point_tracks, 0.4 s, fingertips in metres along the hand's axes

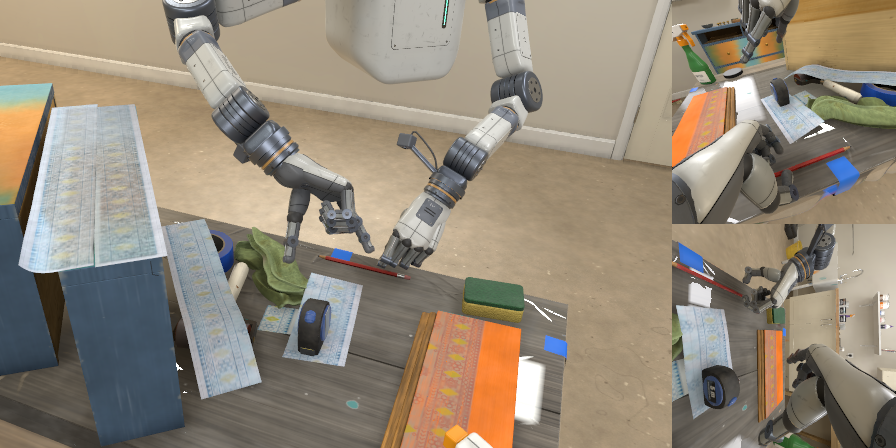R -8 37 832, 14 99 -10, 94 -10 33, 72, tips 15 -12 123, 15 106 124, 6 44 74, -10 40 67, -21 39 60. L 85 61 1044, -46 68 58, 34 -47 82, 14, tips 18 -27 107, 17 -68 108, 6 -43 74, -10 -40 67, -21 -39 59. Camera 612, 4 -86 -51
0: (317.4, 165.5, 0.844)
1: (297.5, 252.9, 0.817)
2: (359.4, 245.5, 0.847)
3 thumb: (0.015, -0.012, 0.123)
4 index: (0.015, 0.106, 0.124)
5 middle: (0.006, 0.044, 0.074)
6 ring: (-0.010, 0.040, 0.067)
7 little: (-0.021, 0.039, 0.060)
10: (420.0, 210.5, 0.974)
11: (385.8, 252.6, 1.058)
12: (380.5, 262.6, 1.030)
13 thumb: (0.018, -0.027, 0.107)
14 index: (0.017, -0.068, 0.108)
15 middle: (0.006, -0.043, 0.074)
16 ring: (-0.010, -0.040, 0.067)
17 little: (-0.021, -0.039, 0.059)

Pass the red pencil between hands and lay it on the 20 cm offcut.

0: (317.4, 165.5, 0.844)
1: (306.0, 251.9, 0.821)
2: (351.5, 246.5, 0.843)
3 thumb: (0.015, 0.004, 0.123)
4 index: (0.015, 0.087, 0.121)
6 ring: (-0.010, 0.041, 0.066)
7 little: (-0.022, 0.039, 0.060)
10: (418.6, 215.2, 0.979)
11: (384.6, 256.7, 1.062)
12: (379.3, 266.7, 1.035)
14 index: (0.017, -0.067, 0.108)
15 middle: (0.006, -0.044, 0.075)
